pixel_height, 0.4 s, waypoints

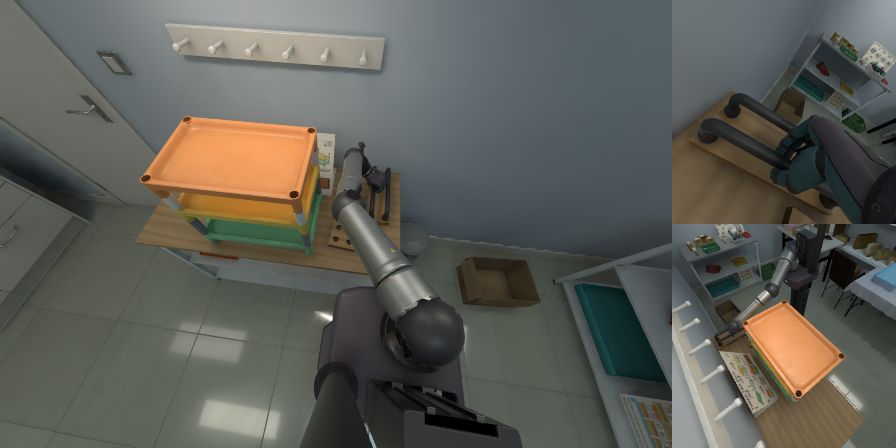R 189 866 692, 2 99 12, 99 0 -14, 19, tips 15 25 125, 21 58 126, 4 59 125, -13 58 122, -27 61 110. Base. Camera 957, 0 88 48, 100 0 0

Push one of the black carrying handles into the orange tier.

R374183098500500500483t501516496i499497498m500496499r500496500l500495500 B500500500
